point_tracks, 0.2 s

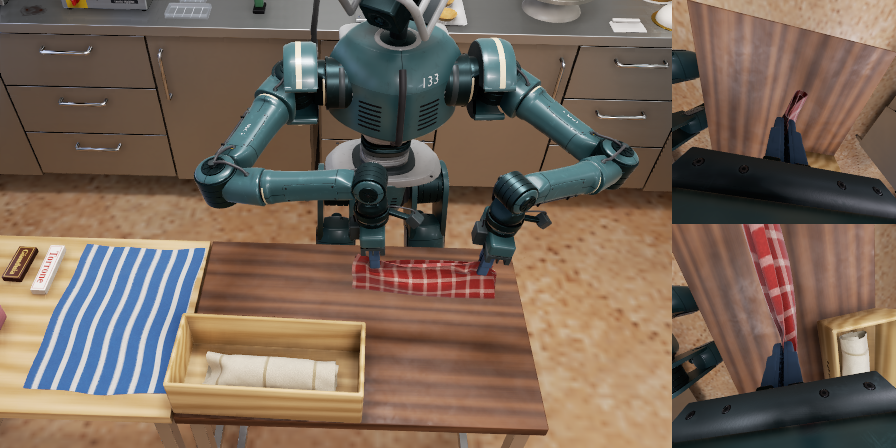R 80 75 1290, 8 72 69, -5 69 -72, 3. L 299 89 1279, -12 70 70, -6 70 -71, 3. Base. Camera 1171, 1 -70 -72
0: (371.4, 217.4, 1.207)
1: (373.9, 255.6, 1.298)
2: (373.8, 263.7, 1.282)
10: (499.8, 225.4, 1.195)
11: (482.2, 270.6, 1.271)
12: (481.0, 262.2, 1.287)
base: (0.000, 0.000, 0.000)

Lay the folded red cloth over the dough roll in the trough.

0: (344.2, 221.2, 1.195)
1: (349.7, 261.4, 1.282)
2: (349.3, 268.5, 1.267)
10: (478.0, 229.1, 1.182)
11: (459.4, 275.1, 1.256)
12: (458.5, 267.9, 1.271)
